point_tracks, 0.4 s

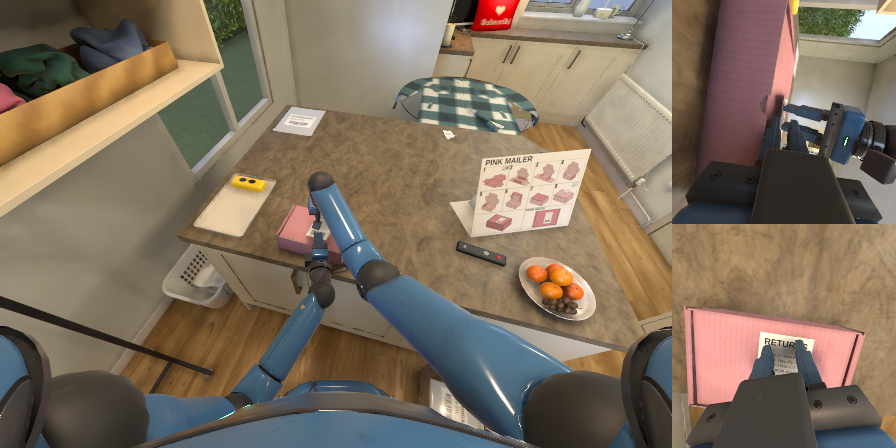R -43 -21 887, 0 41 91, 100 -1 0, 32. L -61 49 828, -10 -65 76, 6 -76 -64, 13. Base. Head 0 52. Camera 1686, 0 -62 -78
0: (321.7, 201.3, 0.778)
1: (316.3, 217.4, 0.887)
2: (330.4, 217.3, 0.888)
10: (318.9, 264.4, 0.737)
11: (317.4, 233.8, 0.818)
12: (317.3, 240.8, 0.839)
base: (0.000, 0.000, 0.000)
head: (0.001, 0.900)

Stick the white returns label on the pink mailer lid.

0: (321.9, 202.6, 0.783)
1: (316.4, 218.5, 0.892)
2: (330.4, 218.4, 0.893)
10: (309.7, 280.0, 0.687)
11: (309.6, 247.4, 0.773)
12: (309.4, 254.9, 0.793)
